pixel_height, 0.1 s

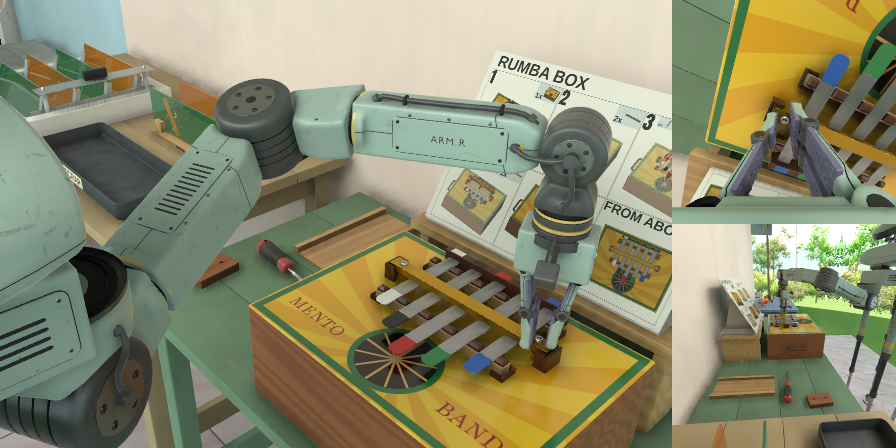R 251 531 658, 0 100 0, -90 0 43, 15. Base. Camera 737, 0 50 87, 100 0 0

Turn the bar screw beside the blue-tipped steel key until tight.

R540330205500441500500 B500500500
